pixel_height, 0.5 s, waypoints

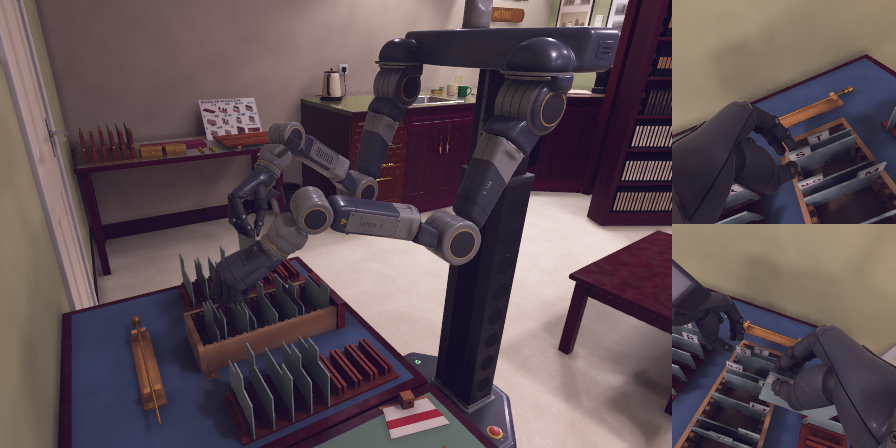R -178 377 842, 14 91 -38, -89 -6 -46, 0, tips 16 40 124, 24 52 126, 7 53 125, -10 42 56, -22 42 51. L -192 452 703, -23 94 26, 86 7 51, 13, tips 15 -33 124, 24 -61 126, 7 -61 125, -10 -41 65, -22 -39 60. Base. Camera 600, 0 39 92, 100 -1 0

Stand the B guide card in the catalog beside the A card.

R261259195497501499500t502515494i498492497m499494497r500500501l501499501 L297315148501502499499t500499500i500500500m500500500r500501501l500500500 B500500500
